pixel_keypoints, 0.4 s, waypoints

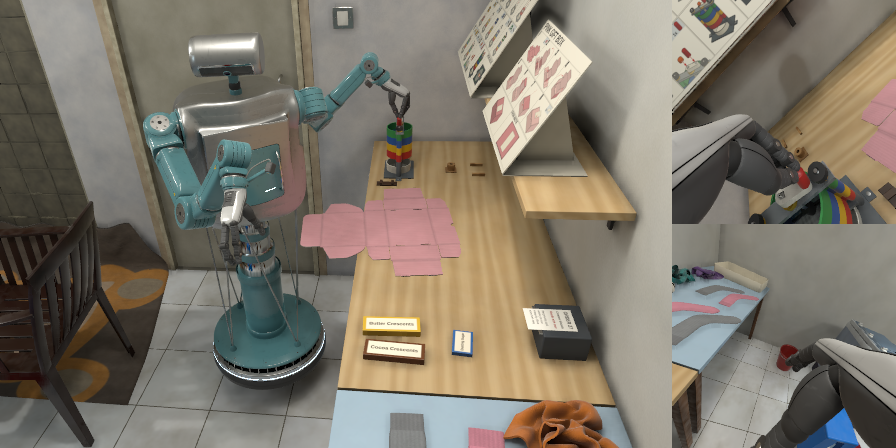R -206 52 1266, 32 86 39, -36 50 -79, 96, tips 15 -17 120, 21 110 123, 4 111 122. L 242 -418 2028, 9 85 52, -99 1 15, 0, tips 15 -41 124, 24 -50 126, 6 -48 125. Base. Camera 988, -5 -85 -53

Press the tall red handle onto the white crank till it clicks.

R393465501425512500402551500t499499499i500501498m500500500 L560271501554318502567318500t500515501i500482500m501481501 B500501500
